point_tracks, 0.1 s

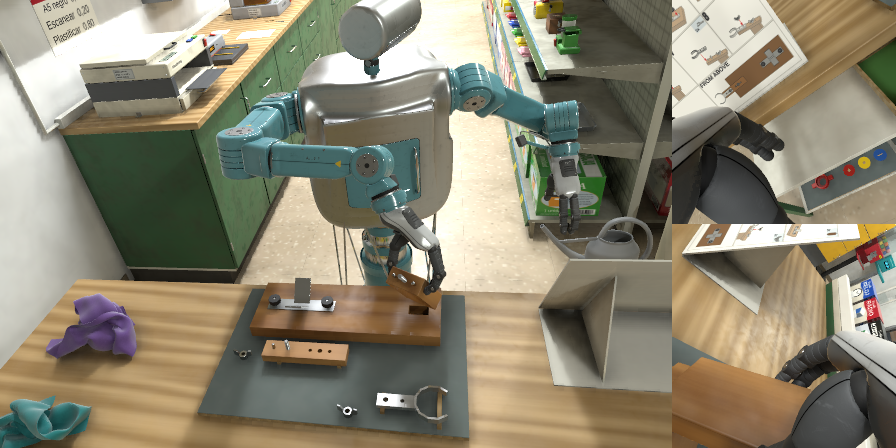R 139 100 923, -10 91 40, 80 31 -51, 62, tips 15 9 125, 24 85 125, 6 85 125. L 523 -27 1184, 12 73 68, -6 -68 73, 96, tips 15 12 123, 21 -106 124, 4 -106 125. Base. Camera 812, -13 -81 -58
0: (420.8, 217.7, 0.874)
1: (391.1, 269.3, 0.943)
2: (430.0, 285.4, 0.902)
3: (0.015, 0.009, 0.125)
4: (0.024, 0.085, 0.125)
5: (0.006, 0.085, 0.125)
10: (565.7, 171.1, 1.103)
11: (546.7, 195.9, 1.227)
12: (565.6, 228.2, 1.141)
13: (0.015, 0.012, 0.123)
14: (0.021, -0.106, 0.124)
15: (0.004, -0.106, 0.125)
base: (0.000, 0.000, 0.000)

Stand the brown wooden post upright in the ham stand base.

0: (426.2, 204.7, 0.904)
1: (397.1, 262.7, 0.943)
2: (431.3, 272.1, 0.917)
3: (0.018, 0.045, 0.118)
4: (0.023, 0.066, 0.123)
5: (0.006, 0.067, 0.122)
10: (565.6, 171.0, 1.103)
11: (546.6, 195.8, 1.227)
12: (565.5, 228.0, 1.142)
